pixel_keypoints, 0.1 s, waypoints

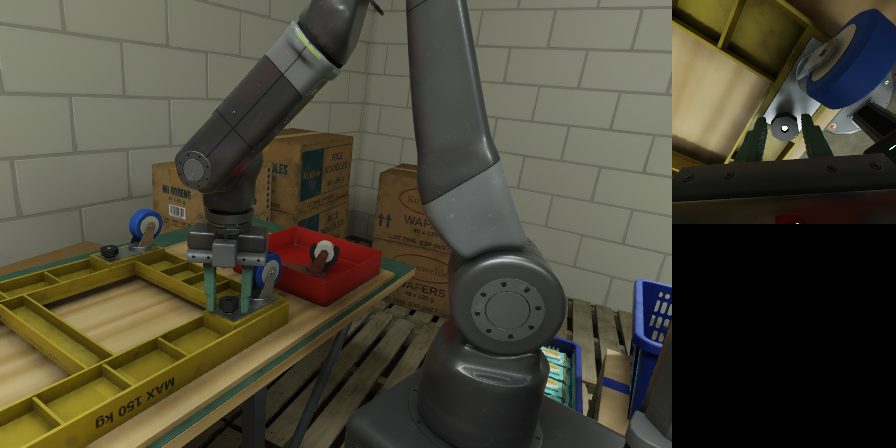R -166 121 682, -8 95 30, 99 6 8, 40. Base. Camera 413, 8 -95 -30

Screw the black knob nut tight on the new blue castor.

R394506500373618489413613510 B500500500
